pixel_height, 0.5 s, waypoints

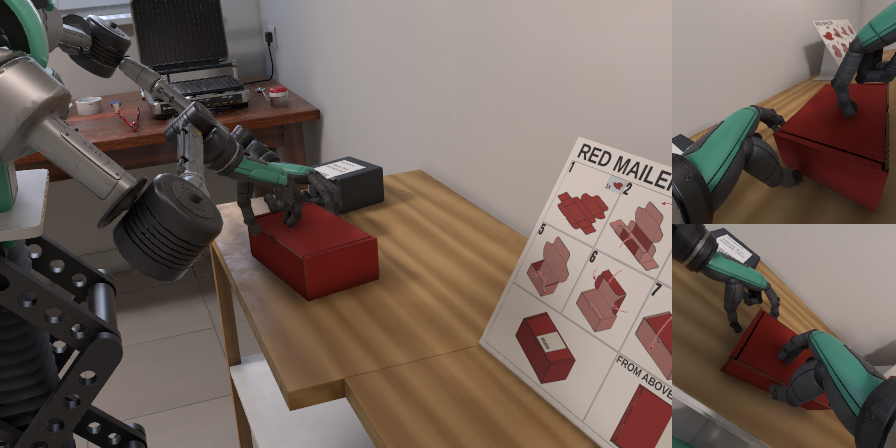R -141 457 1196, 6 100 3, 90 -7 43, 42, tips 15 18 125, 23 75 125, 6 75 125, -10 40 66, -22 39 59. L -84 501 1312, 24 82 -52, -91 37 16, 73, tips 15 -3 124, 24 -91 125, 6 -90 125, -9 -41 66, -21 -39 59. Base. Camera 543, -3 36 93, 100 8 0

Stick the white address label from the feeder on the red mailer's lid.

R270207113500500500501t500500500i500500500m500501500r500500500l500500500 L311201064501497498467t500484500i500517500m500517500r500500500l500500500 B500500500
